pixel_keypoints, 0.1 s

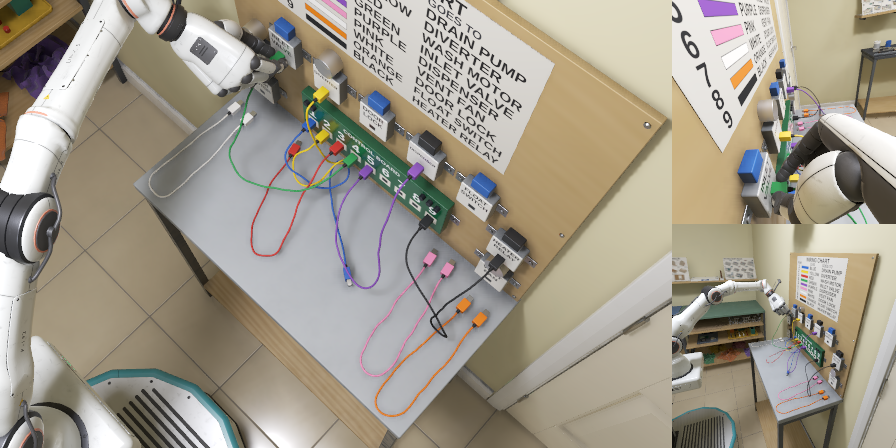R -117 -313 1302, 53 -13 84, 58 78 -25, 2, tips 17 51 175, 23 85 179, 9 64 89, -15 61 79, -31 60 72. Base. Camera 1368, -1 -38 -92

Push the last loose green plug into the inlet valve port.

R394240500432241501440256500t500500500i499500500m500500500r500500499l501500500 B500500500
